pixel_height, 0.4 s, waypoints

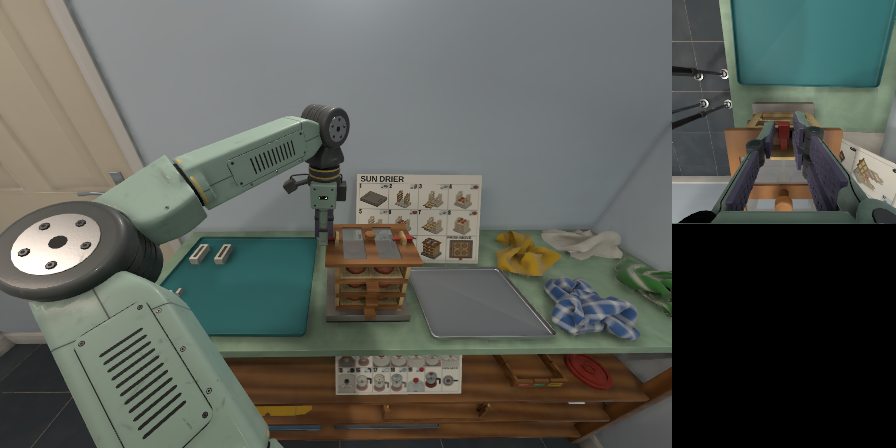R -30 319 441, -4 100 0, -1 0 100, 22. Base. Camera 541, 0 55 84, 100 0 0

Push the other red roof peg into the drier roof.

R315233223500500496500 B500500500
